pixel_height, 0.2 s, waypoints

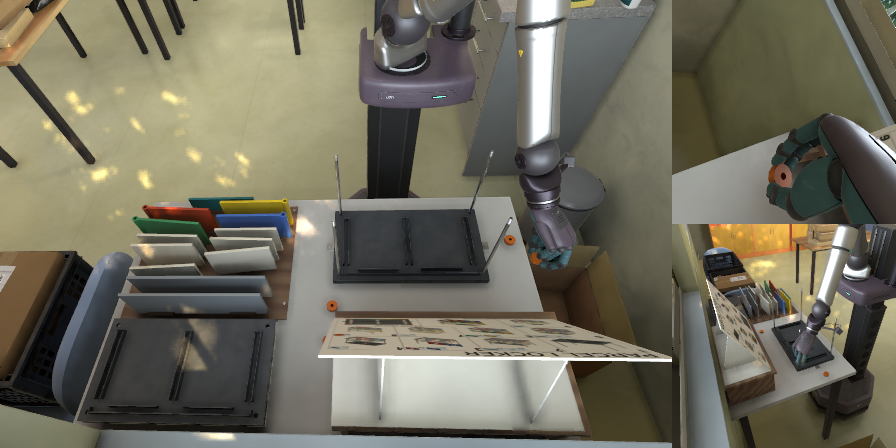R 404 769 436, -14 99 -9, 58 0 -82, 18, tips 15 29 124, 23 61 125, 6 64 125, -10 43 56, -22 42 51. Base. Camera 917, -5 82 57, 100 6 0

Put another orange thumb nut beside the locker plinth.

R533251114500524501485t501519494i498492498m500490496r500500500l500500500 B500500500
